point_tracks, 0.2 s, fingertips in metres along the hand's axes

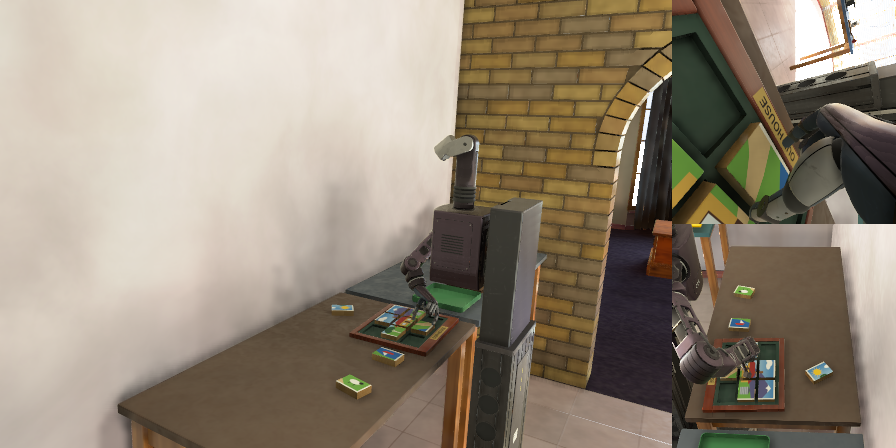R 315 341 1890, -27 95 -17, 86 16 -47, 44, tips 12 -1 105, 12 73 105, 5 37 53, -8 36 47, -18 35 43. Base. Camera 767, 3 -98 -21
0: (431.7, 286.2, 1.911)
1: (415.2, 316.7, 1.905)
2: (432.0, 321.1, 1.875)
3 thumb: (0.012, -0.001, 0.105)
4 index: (0.012, 0.073, 0.105)
5 middle: (0.005, 0.037, 0.053)
6 ring: (-0.008, 0.036, 0.047)
7 little: (-0.018, 0.035, 0.043)
base: (0.000, 0.000, 0.000)

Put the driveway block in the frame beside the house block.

0: (428.8, 281.1, 1.917)
1: (412.1, 311.3, 1.914)
2: (428.5, 315.8, 1.881)
3 thumb: (0.013, 0.001, 0.104)
4 index: (0.012, 0.074, 0.105)
5 middle: (0.005, 0.037, 0.055)
6 ring: (-0.008, 0.035, 0.048)
7 little: (-0.018, 0.035, 0.044)
